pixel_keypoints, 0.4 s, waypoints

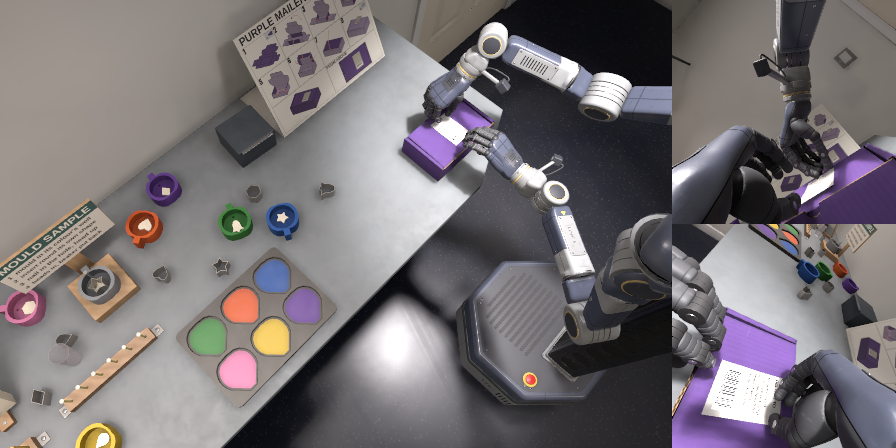R 290 -295 1332, 8 35 93, -89 45 -9, 15, tips 15 32 124, 21 61 125, 4 62 125, -13 63 121, -28 64 109. L 358 -216 1275, -62 -32 72, 38 68 63, 24, tips 15 -27 124, 21 -66 126, 4 -66 125, -13 -67 121, -27 -69 109. Base. Camera 1183, 1 -40 -92

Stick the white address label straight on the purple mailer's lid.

R610297504612332503599343503t500500500i501508502m501501501r500500500l500500500 L676390499638386501633364498t500504500i500495500m500496500r500495500l499495500 B500500500
